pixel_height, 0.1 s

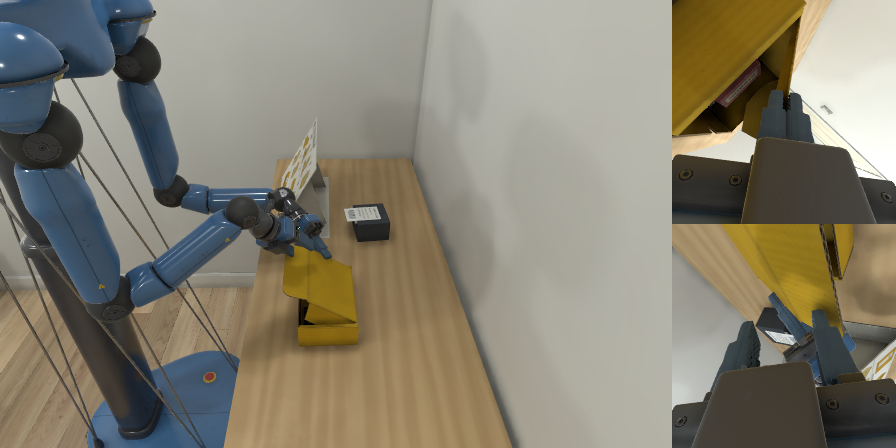R -91 707 884, 50 76 41, -86 47 18, 50. L -27 784 941, 57 39 -72, 57 -82 1, 5. Base. Camera 903, 0 58 81, 100 0 0

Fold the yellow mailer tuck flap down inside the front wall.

R299254172500502496501 L324255121498500501495 B500500500
